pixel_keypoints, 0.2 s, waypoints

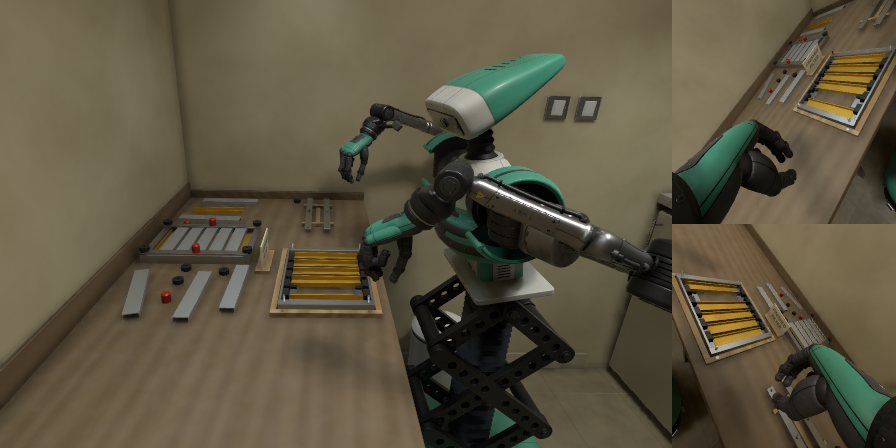R 57 -145 1352, -3 93 37, -85 18 -50, 15, tips 15 32 124, 24 62 125, 6 62 125, -10 41 66, -22 39 60. L 90 91 782, -2 93 38, 90 18 -39, 16, tips 15 -31 125, 23 -61 126, 7 -62 126, -10 -40 66, -21 -39 59. Base. Camera 573, 3 -93 -38

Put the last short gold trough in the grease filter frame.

R519373500523429502512431498t500500500i500500500m500500500r500500500l501500500 L552481500558577498537569501t500500500m500500500r500500500l500500499 B508496568
